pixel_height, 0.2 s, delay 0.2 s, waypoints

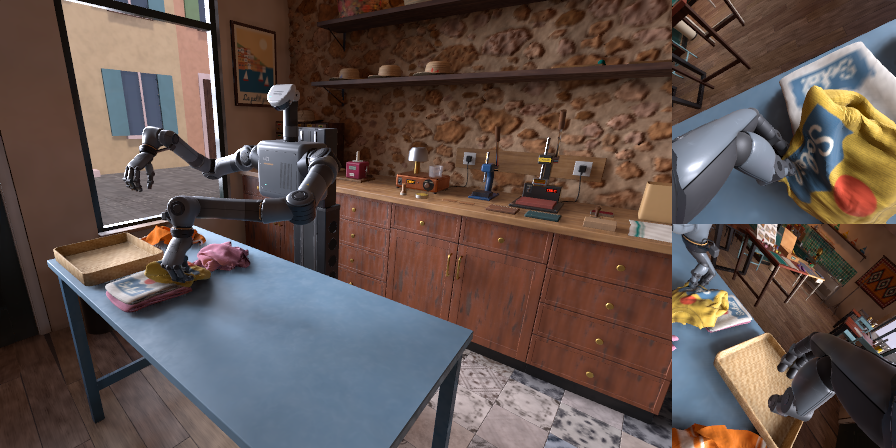R -766 285 1366, 0 100 -1, -31 -1 -95, 36, tips 17 20 123, 26 73 125, 6 73 125, -15 73 121. L -475 492 1000, 13 91 40, 30 -42 86, 3, tips 16 -33 125, 24 -52 125, 6 -53 125, -13 -49 122. Base. Camera 562, 1 30 95, 100 -2 0

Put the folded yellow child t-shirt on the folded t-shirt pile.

R143186276500500500501t500500500i500500499m500499500r500500500 L182272085496515502497t506460481i498523489m500511494r500501500 B500500500
